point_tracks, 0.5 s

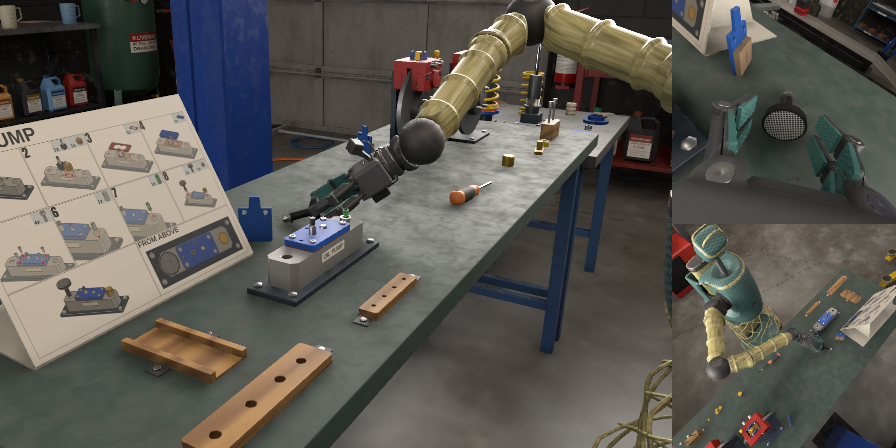R -28 -31 1268, -82 53 21, 1 -35 94, 77. Camera 453, 0 -93 -36
0: (371.8, 173.1, 1.243)
1: (319.9, 215.4, 1.222)
2: (321.5, 199.1, 1.313)

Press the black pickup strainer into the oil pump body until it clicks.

0: (371.7, 173.0, 1.242)
1: (320.0, 212.3, 1.237)
2: (321.1, 201.6, 1.297)
